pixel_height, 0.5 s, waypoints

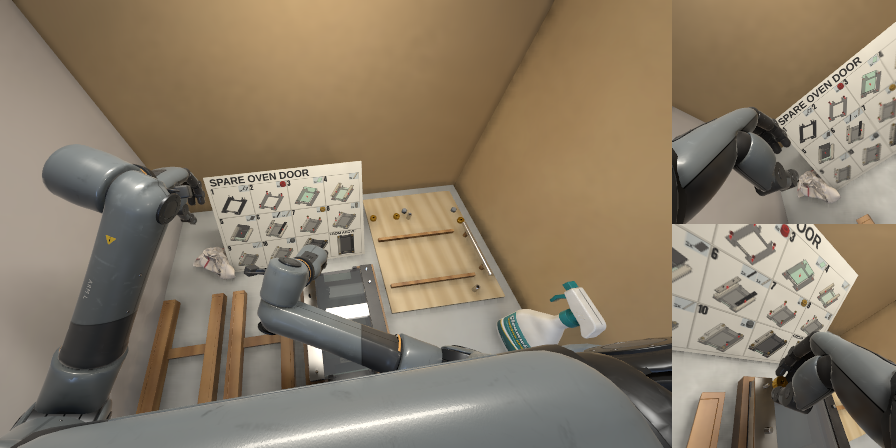R -69 633 288, 1 100 1, 38 -1 93, 14, tips 17 30 123, 25 62 125, 6 61 125, -14 43 56. L -303 427 338, 0 100 0, 14 0 -99, 35, tips 17 -21 123, 26 -72 125, 6 -73 125, -13 -40 66. Base. Camera 711, 0 82 57, 100 0 0

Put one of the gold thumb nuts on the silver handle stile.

R308270075500500500486t501507498i500497499m500495498r500500500 L193208284500500500499t500500500i500499499m500499500r500500500 B500500500
